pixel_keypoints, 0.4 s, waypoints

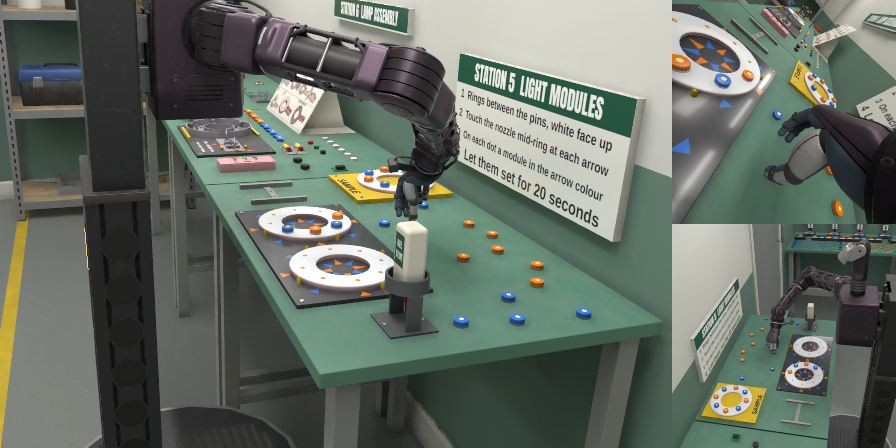R 140 -15 1438, -4 94 34, -21 -34 92, 42, tips 12 12 104, 20 67 105, 5 67 105, -8 34 55, -17 33 50. Base. Camera 1303, 4 -94 -34

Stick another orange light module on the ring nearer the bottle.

R658417483652515480650497486t500500500i500501500m500500500r500500499l500500500 B500500500
